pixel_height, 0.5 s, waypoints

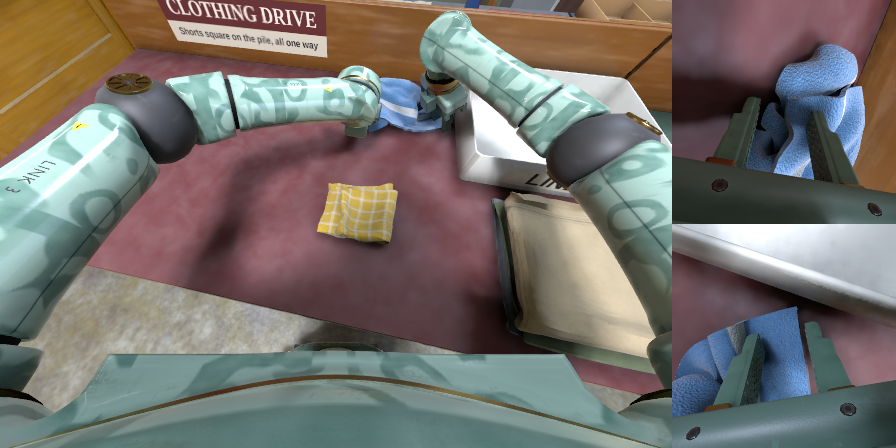R 272 386 505, 38 90 19, 34 6 -94, 36. L 67 374 512, 16 67 72, 16 -74 65, 40. Base. Head 0 62. Camera 405, 0 88 47, 100 0 0

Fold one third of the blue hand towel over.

R440122013500500500500 L361114029501500499501 B500500500 E499499
